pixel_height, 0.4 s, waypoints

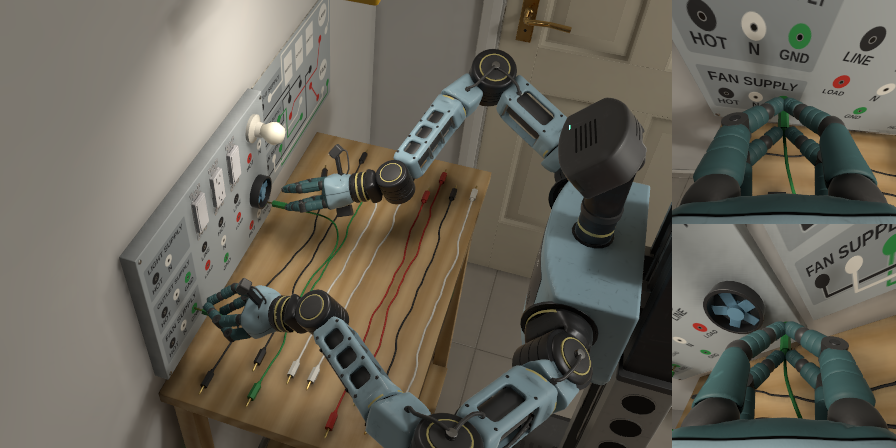R -86 1051 1109, -94 32 14, 29 50 81, 0, tips 19 -4 132, 19 7 132, -19 10 132, -19 -7 132. L -201 1033 804, -83 41 38, 33 -17 93, 0, tips 19 5 132, 19 -6 132, -19 -9 131, -19 9 131. Base. Camera 1169, 0 71 70, 100 0 0

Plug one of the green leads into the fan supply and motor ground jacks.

R284196113500500500501t500506497i500490496m500489496r500510496 L210308134t500493497i500511495m500507497r500493497 B500500500
